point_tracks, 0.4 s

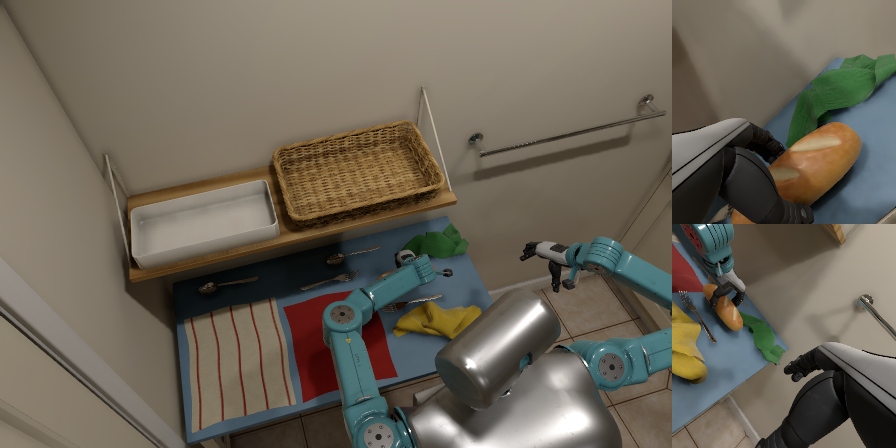R 544 128 1350, 3 62 79, -50 -67 55, 96, tips 15 -12 123, 21 106 124, 4 106 125. L 216 157 1550, 4 61 79, 27 76 -60, 57, tips 15 -12 125, 21 -84 125, 4 -84 126. Base. Camera 1386, -3 -61 -79
0: (552.8, 244.9, 1.255)
1: (555.0, 287.2, 1.318)
2: (523.9, 255.7, 1.382)
3: (0.015, -0.012, 0.123)
4: (0.021, 0.106, 0.124)
5: (0.004, 0.106, 0.125)
10: (408.7, 252.3, 1.455)
11: (410.1, 284.9, 1.527)
12: (401.3, 264.2, 1.573)
13: (0.015, -0.012, 0.125)
14: (0.021, -0.084, 0.125)
15: (0.004, -0.084, 0.126)
base: (0.000, 0.000, 0.000)

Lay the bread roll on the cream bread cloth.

0: (552.8, 244.9, 1.255)
1: (555.0, 287.3, 1.318)
2: (523.8, 255.7, 1.382)
10: (406.8, 250.0, 1.438)
11: (407.4, 280.9, 1.514)
12: (400.3, 264.4, 1.551)
13: (0.016, -0.019, 0.124)
14: (0.021, -0.079, 0.125)
15: (0.004, -0.082, 0.125)
